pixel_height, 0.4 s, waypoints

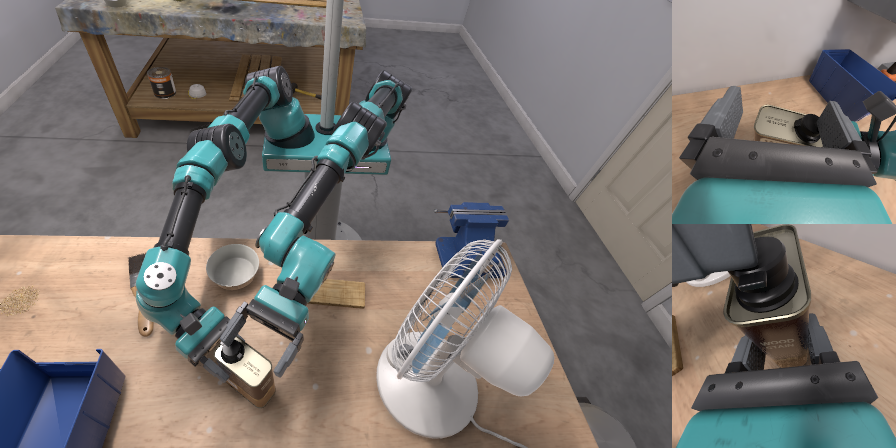R -140 699 252, 79 32 -53, -55 0 -83, 50. L -90 599 233, -46 15 -88, -89 -4 46, 94. Camera 767, 6 75 66, 100 -8 0

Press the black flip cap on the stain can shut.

R233362068500500499490 L254357146502501493501
